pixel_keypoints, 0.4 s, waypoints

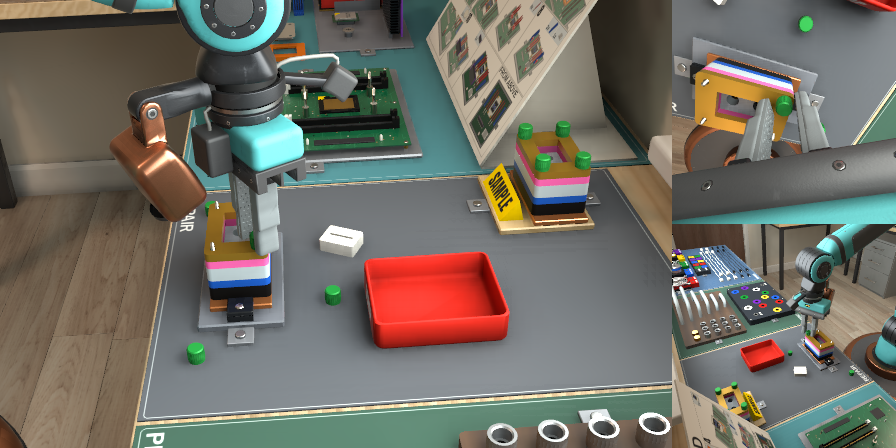R -71 7 770, 3 84 54, 55 44 -71, 22. Camera 506, -3 -84 -55

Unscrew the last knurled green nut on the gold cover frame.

R409331500413505488429516512
